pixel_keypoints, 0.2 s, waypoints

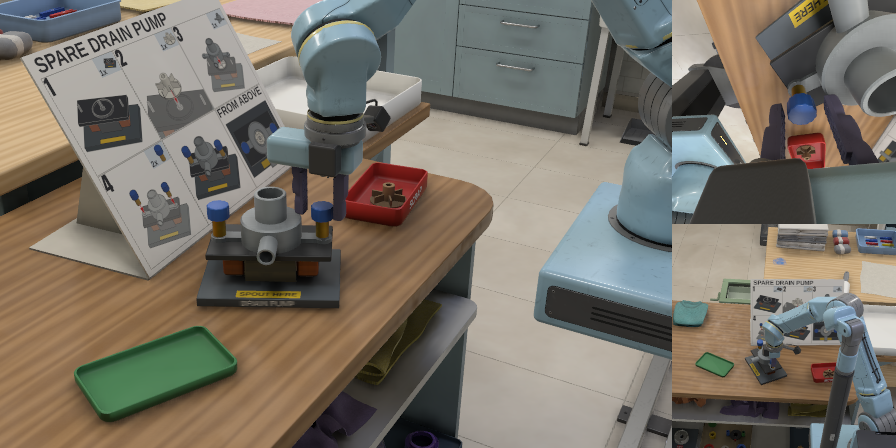R -1 -19 999, 0 89 46, -94 -17 31, 37. Camera 547, 1 -89 -46

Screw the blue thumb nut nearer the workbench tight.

R499327508525469519474472495
